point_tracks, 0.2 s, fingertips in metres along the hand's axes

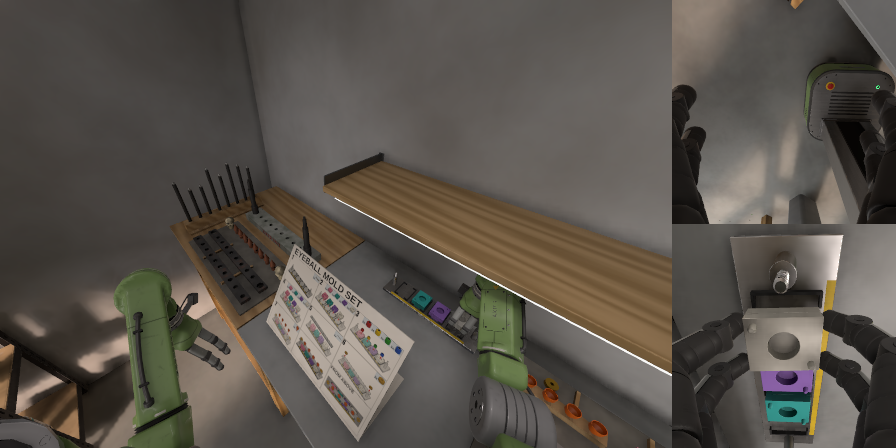R 400 300 745, -2 74 67, -72 46 -53, 53, tips 18 -35 147, 18 34 147, -18 34 146, -18 -35 147. L -353 327 584, 0 80 59, 100 4 -6, 126, tips 18 74 147, 18 -74 147, -18 -74 147, -18 74 147. Base. Camera 747, 0 -80 -59
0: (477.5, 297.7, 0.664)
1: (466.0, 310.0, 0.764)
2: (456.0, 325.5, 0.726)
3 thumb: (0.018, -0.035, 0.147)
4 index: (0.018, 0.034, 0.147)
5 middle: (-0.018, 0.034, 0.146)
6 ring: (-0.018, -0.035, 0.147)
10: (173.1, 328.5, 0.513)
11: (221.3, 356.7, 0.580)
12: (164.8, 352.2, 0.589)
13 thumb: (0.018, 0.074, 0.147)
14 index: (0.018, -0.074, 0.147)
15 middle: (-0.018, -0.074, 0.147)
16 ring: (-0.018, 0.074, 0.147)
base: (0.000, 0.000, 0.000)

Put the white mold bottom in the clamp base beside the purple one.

0: (476.9, 299.3, 0.667)
1: (464.5, 312.6, 0.764)
2: (456.6, 325.0, 0.733)
3 thumb: (0.018, -0.028, 0.146)
4 index: (0.018, 0.023, 0.145)
5 middle: (-0.018, 0.023, 0.144)
6 ring: (-0.018, -0.023, 0.144)
10: (172.8, 328.7, 0.513)
11: (221.1, 356.9, 0.579)
12: (164.6, 352.4, 0.588)
